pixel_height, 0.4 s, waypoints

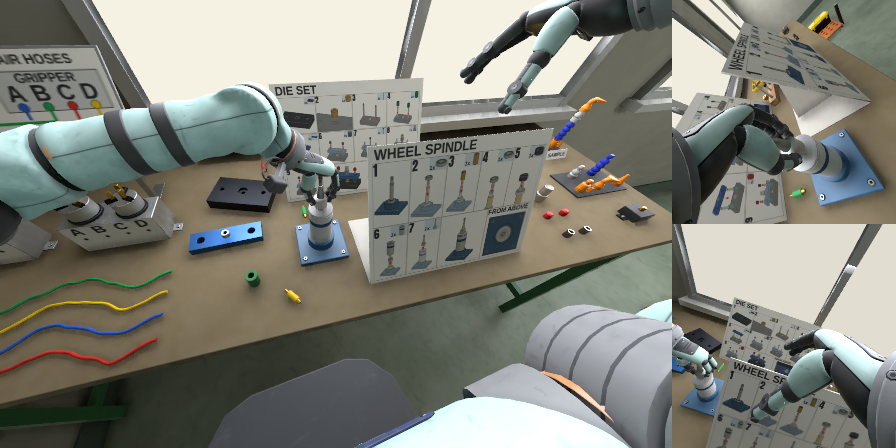R 195 106 312, -47 88 -3, -7 0 100, 81, tips 13 -10 103, 18 89 104, 3 90 105. L -17 327 323, -1 100 0, -88 -1 -48, 20, tips 14 -23 104, 20 -56 105, 5 -56 104. Base. Head -19 44. Camera 492, 4 79 62, 100 -5 0

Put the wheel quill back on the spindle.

R486086385t500500500i500500500 L320197165499594499485t500496499i500502499m500502499 B500501500
